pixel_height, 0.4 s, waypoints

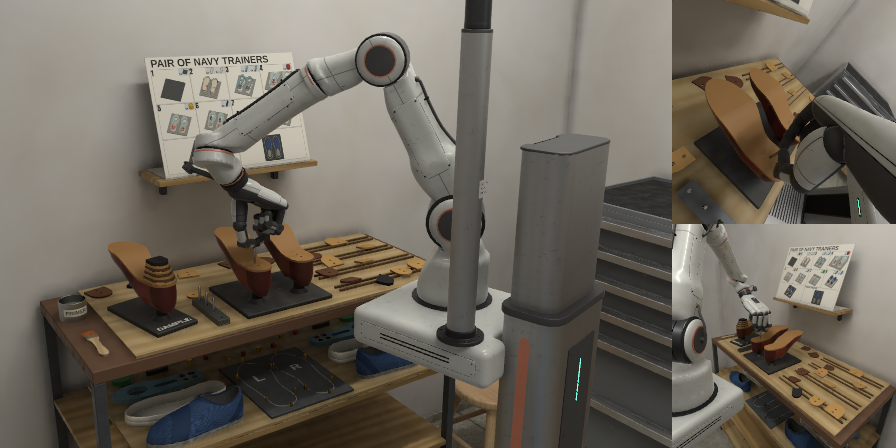R -189 561 1662, 0 100 0, 65 0 76, 0, tips 24 55 155, 27 75 158, 9 64 90, -14 61 80, -31 59 72. Base. Camera 717, 0 29 96, 100 0 0

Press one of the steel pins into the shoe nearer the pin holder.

R256249152t502511494i502490494m500500501r500500500l500500500
